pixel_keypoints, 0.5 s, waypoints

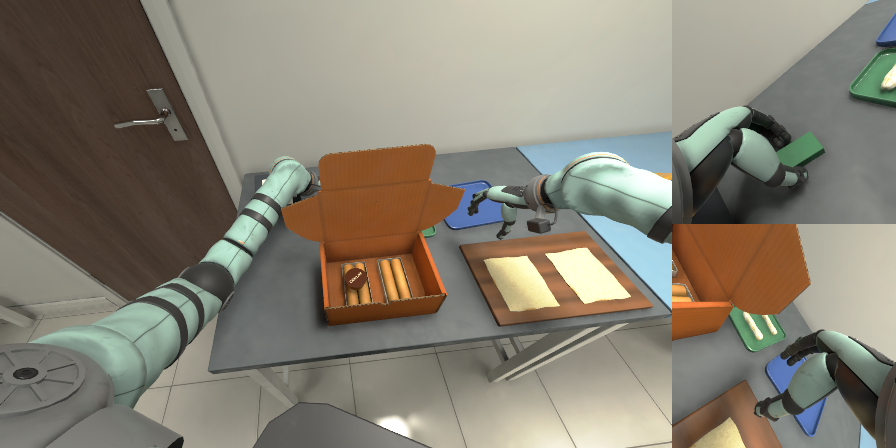R 317 -4 572, 2 65 76, -45 -67 59, 62, tips 13 2 105, 17 76 105, 3 76 105. L -6 -62 776, 37 67 64, -26 74 -62, 38, tips 13 -13 105, 18 -64 105, 3 -64 105. Base. Head 20 42. Camera 1362, -5 -65 -75

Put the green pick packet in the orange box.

R675430500665518497633476503t500500500i500500500m500500500 L480417503496473513499461493t500493500i500509500m500506499 B500500500 E500500
